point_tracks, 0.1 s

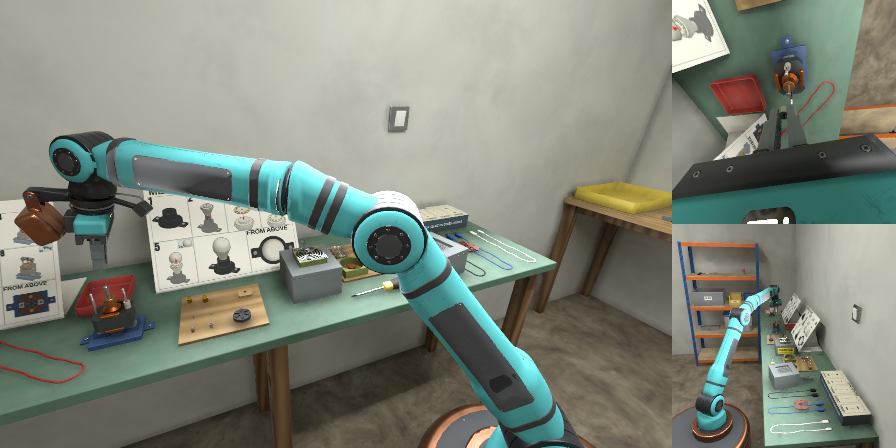R -492 78 646, -22 89 41, 43 46 -78, 10. Camera 521, 2 -92 -39
0: (93.6, 208.4, 0.597)
1: (100.3, 256.5, 0.657)
2: (97.9, 264.6, 0.634)

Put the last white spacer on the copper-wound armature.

0: (67.9, 210.1, 0.589)
1: (85.5, 262.2, 0.645)
2: (82.8, 267.0, 0.628)
